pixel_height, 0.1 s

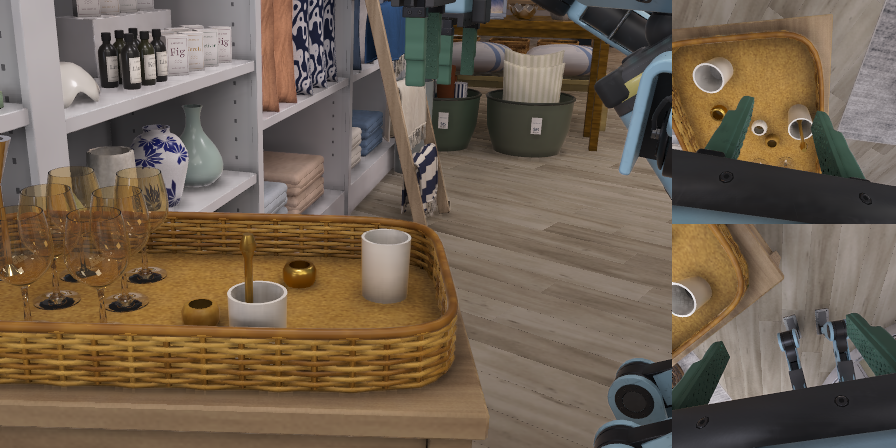R 192 173 1270, 0 100 0, 43 0 90, 110. L 99 124 908, 1 100 -1, -34 0 -94, 55. Camera 483, 0 32 95, 100 -1 0

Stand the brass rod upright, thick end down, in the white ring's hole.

R455071310 L396089338499480496500
